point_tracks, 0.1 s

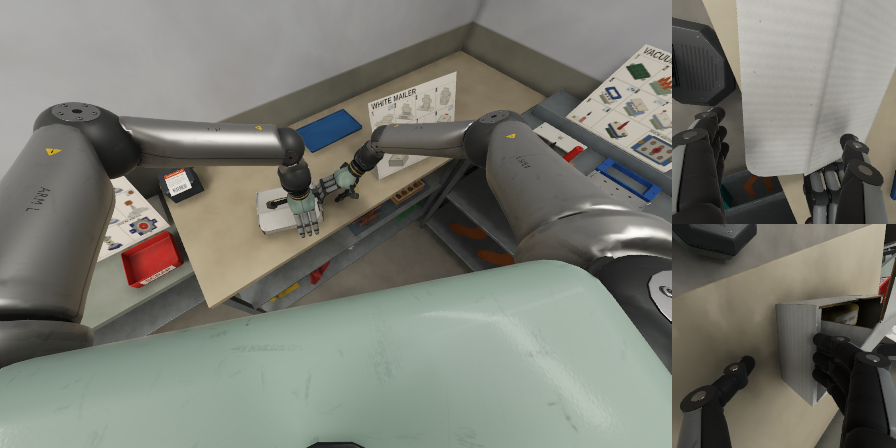R -25 -102 847, -59 52 62, -76 -9 -65, 66, tips 0 -43 145, 23 41 147, 0 41 147, -23 41 147. L -104 -39 747, -3 34 94, -26 -91 32, 126, tips 0 76 145, 23 -74 147, 0 -74 146, -23 -74 147. Base. Head -11 62. Camera 769, 0 -47 -88
0: (348.2, 175.5, 0.773)
1: (337.0, 198.0, 0.875)
2: (319.2, 194.2, 0.819)
3: (0.000, -0.043, 0.145)
4: (0.023, 0.041, 0.147)
5: (0.000, 0.041, 0.147)
6: (-0.023, 0.041, 0.147)
10: (299.2, 194.8, 0.634)
11: (299.1, 192.4, 0.770)
12: (308.6, 231.5, 0.723)
13: (0.000, 0.076, 0.145)
14: (0.023, -0.074, 0.147)
15: (0.000, -0.074, 0.146)
16: (-0.023, -0.074, 0.147)
base: (0.000, 0.000, 0.000)
head: (-0.185, 1.080)

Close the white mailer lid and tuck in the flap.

0: (348.1, 177.3, 0.780)
1: (336.7, 199.3, 0.879)
2: (321.8, 196.5, 0.835)
4: (0.023, 0.030, 0.146)
5: (0.000, 0.030, 0.146)
6: (-0.023, 0.031, 0.147)
10: (298.7, 189.5, 0.647)
11: (298.6, 188.1, 0.783)
12: (307.9, 226.2, 0.736)
13: (0.000, 0.075, 0.145)
14: (0.023, -0.074, 0.146)
16: (-0.023, -0.074, 0.146)
